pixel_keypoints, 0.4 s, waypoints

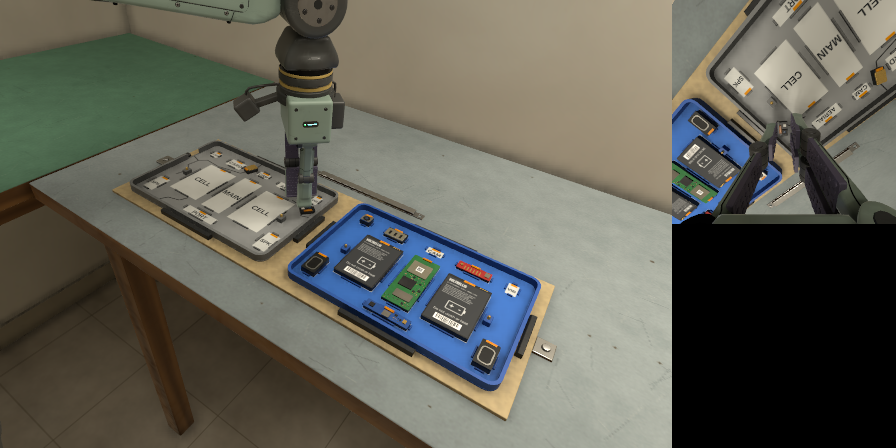R -47 -48 603, -7 78 62, -21 -62 76, 16. Camera 381, 7 -78 -62

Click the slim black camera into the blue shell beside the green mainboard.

R467330500468461500463440499
